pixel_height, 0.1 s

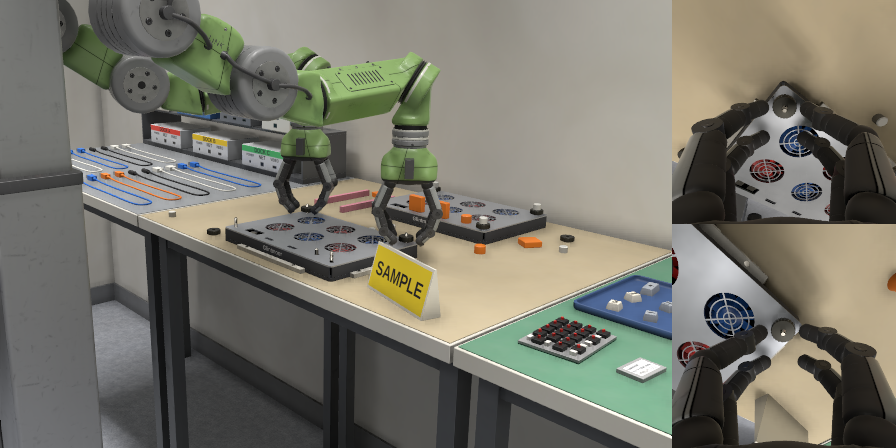R 122 336 1185, 0 100 -2, 100 0 -9, 31, tips 19 -24 146, 18 23 147, -18 23 146, -18 -23 146. L -57 335 1389, -1 100 -2, 98 0 -20, 31, tips 18 23 146, 18 -23 147, -18 -23 147, -18 23 146. Base. Camera 382, 0 26 97, 100 -1 0

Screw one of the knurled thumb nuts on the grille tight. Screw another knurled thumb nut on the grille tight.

R411233046500441500501t500500500i500500500m500500500r500500500 L309204046500442500500t500500500i500500500m500500500r500500500 B500500500
